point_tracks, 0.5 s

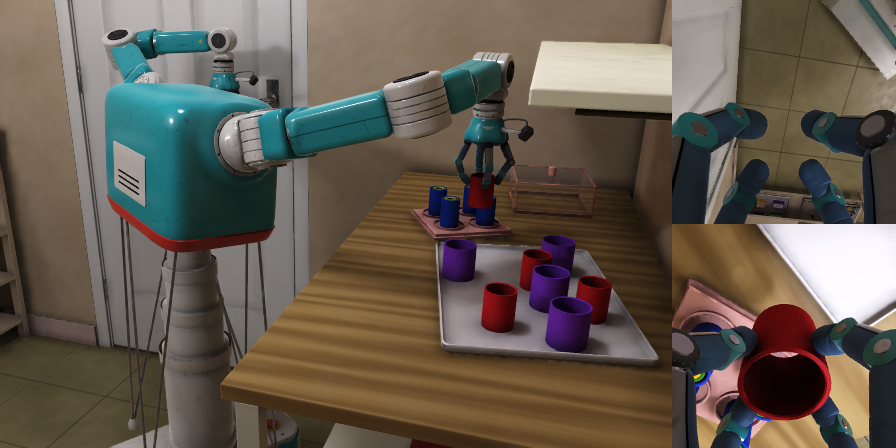R 296 -91 1270, -1 94 33, -100 -2 3, 45, tips 0 -30 123, 30 0 123, 0 29 122, -29 0 123. L -321 -314 1833, -1 94 33, 59 27 -76, 31, tips 0 23 123, 22 0 123, 0 -22 123, -22 0 123. Base. Camera 474, 1 -94 -33
0: (486.8, 118.7, 1.231)
1: (497.7, 178.3, 1.269)
2: (465.1, 177.7, 1.271)
3: (0.000, -0.030, 0.123)
4: (0.030, 0.000, 0.123)
5: (0.000, 0.029, 0.122)
6: (-0.029, 0.000, 0.123)
10: (223.1, 73.2, 1.793)
11: (229.0, 116.6, 1.813)
12: (220.9, 114.1, 1.852)
13: (0.000, 0.023, 0.123)
14: (0.022, 0.000, 0.123)
15: (0.000, -0.022, 0.123)
16: (-0.022, 0.000, 0.123)
base: (0.000, 0.000, 0.000)

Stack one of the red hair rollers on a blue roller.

0: (481.0, 106.1, 1.344)
1: (487.1, 161.4, 1.382)
2: (464.7, 160.5, 1.387)
3: (0.000, -0.019, 0.119)
4: (0.015, 0.000, 0.117)
5: (0.000, 0.015, 0.117)
6: (-0.014, 0.000, 0.117)
10: (223.2, 73.3, 1.794)
11: (229.1, 116.7, 1.814)
12: (221.0, 114.1, 1.853)
14: (0.023, 0.000, 0.123)
15: (0.000, -0.023, 0.123)
16: (-0.023, 0.000, 0.123)
